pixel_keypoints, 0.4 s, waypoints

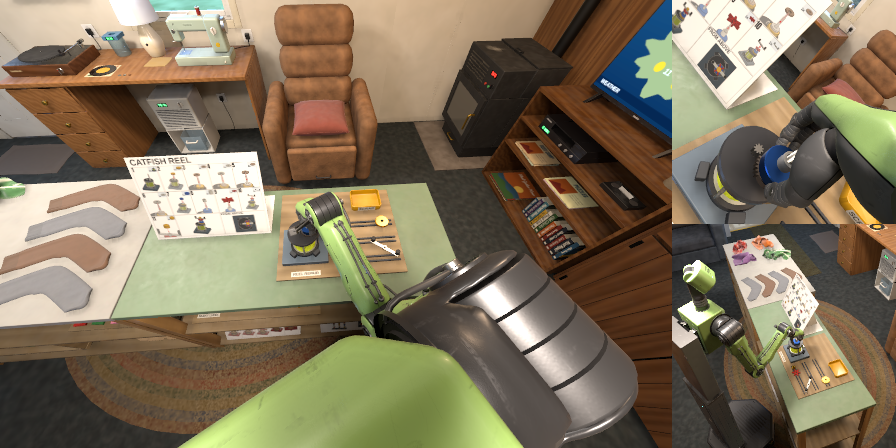R -89 8 736, 0 57 82, -46 -73 50, 41, tips 15 18 124, 24 73 126, 6 74 125, -10 41 59. Base. Head -31 56. Camera 759, 0 -56 -83

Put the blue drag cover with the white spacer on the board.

R466457465473504475468487466t501511498i499493499m500493498r500501498 B500500500 E500500
